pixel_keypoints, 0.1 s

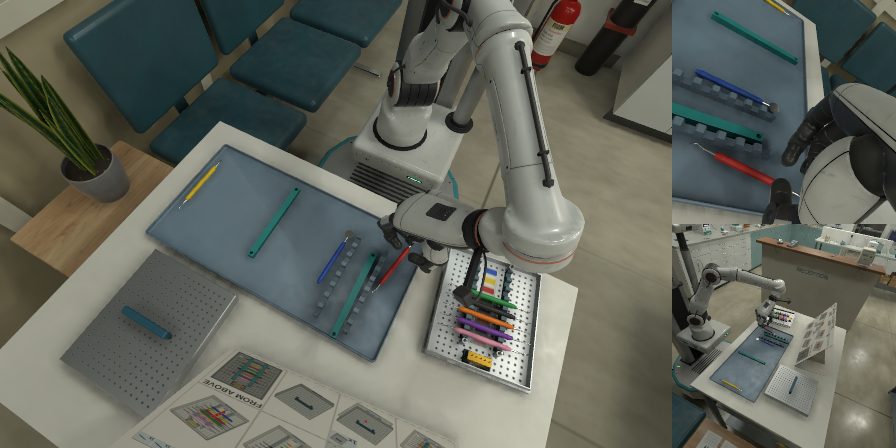R 140 58 707, -5 46 88, -71 -64 30, 6, tips 24 47 155, 25 87 156, 9 61 105, -14 58 93, -31 55 84. Base. Camera 682, 4 -47 -88

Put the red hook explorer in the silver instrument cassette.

R579511529568554526561544523t500503500i500497499m500501500r500500500l500500500 B500500500
